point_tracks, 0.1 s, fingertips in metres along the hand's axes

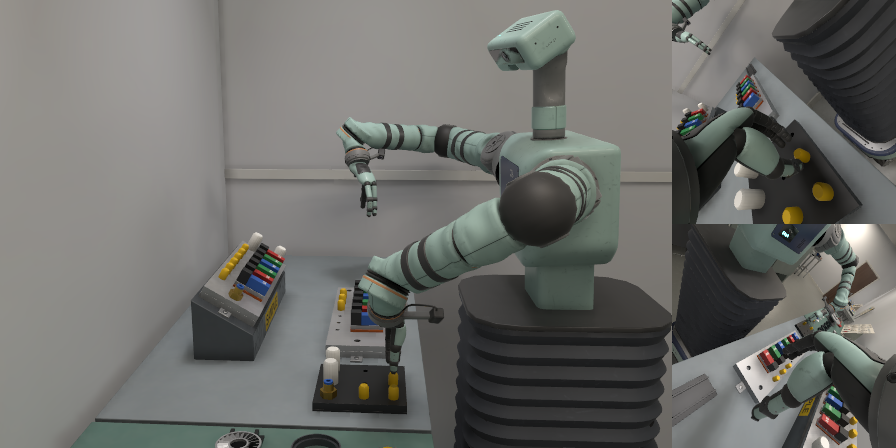R 79 -40 1651, 0 97 23, 22 22 -95, 80, tips 13 -7 104, 18 86 105, 4 86 105. L 101 240 1141, 1 97 22, -8 22 -97, 28, tips 12 -19 105, 18 -60 105, 4 -60 106. Base. Camera 549, 0 -97 -22
0: (366.9, 159.7, 1.624)
1: (361.4, 203.3, 1.698)
2: (371.8, 211.2, 1.603)
3 thumb: (0.013, -0.007, 0.104)
4 index: (0.018, 0.086, 0.105)
5 middle: (0.004, 0.086, 0.105)
10: (394.1, 295.4, 1.114)
11: (393.2, 366.8, 1.118)
12: (393.0, 355.1, 1.164)
13 thumb: (0.012, -0.019, 0.105)
14 index: (0.018, -0.060, 0.105)
15 middle: (0.004, -0.060, 0.106)
base: (0.000, 0.000, 0.000)

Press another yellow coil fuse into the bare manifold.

0: (367.0, 159.7, 1.624)
1: (361.4, 203.3, 1.698)
2: (371.9, 211.1, 1.603)
4 index: (0.018, 0.086, 0.106)
10: (394.1, 295.6, 1.115)
11: (393.3, 366.9, 1.119)
12: (393.1, 355.2, 1.165)
14 index: (0.018, -0.059, 0.105)
